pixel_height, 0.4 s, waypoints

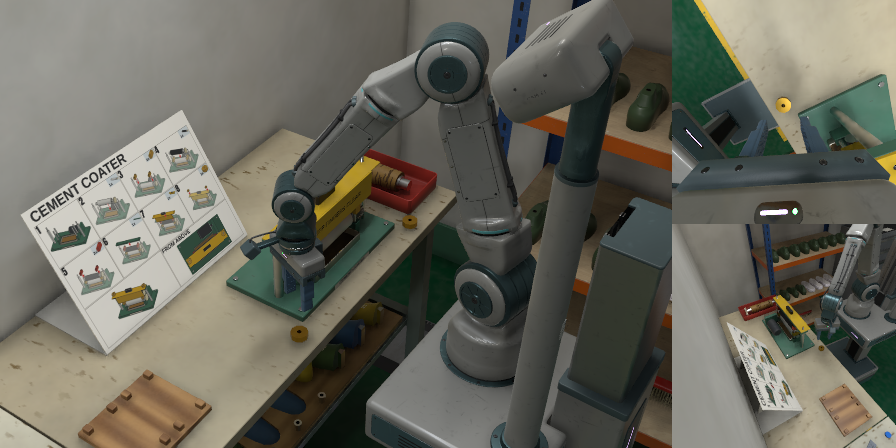R -63 1097 1177, 0 100 1, -56 0 83, 46. Base. Camera 1208, 0 62 78, 100 -1 0

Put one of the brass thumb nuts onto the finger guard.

R298331016499500501500 B500500500
